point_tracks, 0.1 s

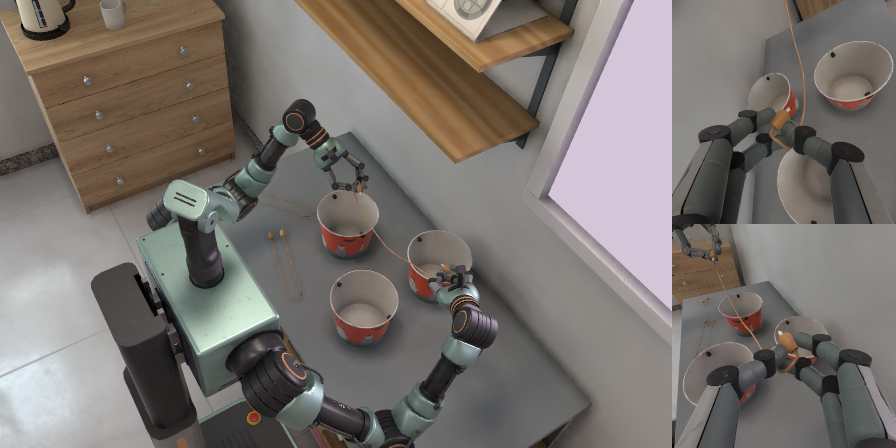R 257 118 1501, -9 -39 92, 99 -9 6, 0, tips 0 -4 143, 12 18 148, -12 -2 142. L 54 -97 1668, 62 74 27, -78 62 9, 0, tips 0 5 142, 12 -17 148, -12 1 141. Base. Camera 1576, 4 -63 -77
0: (458.4, 298.6, 1.391)
1: (440.6, 273.7, 1.501)
2: (449.0, 272.8, 1.502)
3: (0.000, -0.004, 0.143)
4: (0.012, 0.018, 0.148)
5: (-0.012, -0.002, 0.142)
10: (326.8, 150.2, 1.636)
11: (352.6, 188.1, 1.669)
12: (358.6, 183.2, 1.667)
13: (0.000, 0.005, 0.142)
14: (0.012, -0.017, 0.148)
15: (-0.012, 0.001, 0.141)
base: (0.000, 0.000, 0.000)

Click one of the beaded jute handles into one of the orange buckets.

0: (462.7, 305.9, 1.392)
1: (445.5, 282.0, 1.504)
2: (453.9, 281.2, 1.504)
3: (0.000, 0.022, 0.125)
4: (0.012, -0.013, 0.133)
5: (-0.012, -0.015, 0.133)
10: (329.0, 153.4, 1.642)
11: (355.2, 191.1, 1.671)
12: (360.4, 186.0, 1.677)
13: (0.000, -0.019, 0.126)
14: (0.012, 0.014, 0.133)
15: (-0.012, 0.013, 0.134)
